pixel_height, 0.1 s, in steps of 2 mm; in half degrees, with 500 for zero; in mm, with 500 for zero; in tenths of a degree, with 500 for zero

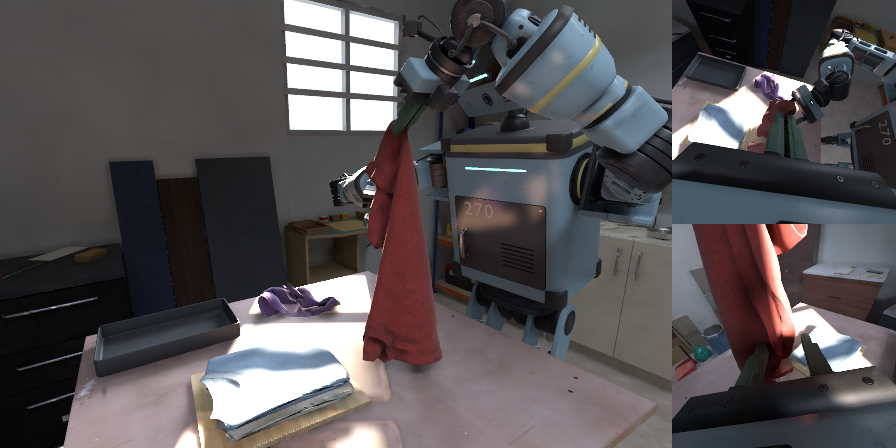R 91 159 714, -28 31 -91, -96 -14 25, 46. L 118 -32 651, -40 67 62, 84 -1 55, 3. Base. Camera 1330, 0 22 98, 100 2 0

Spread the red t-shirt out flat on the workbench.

R378224584500500500500 L400126681500500500499 B500500500
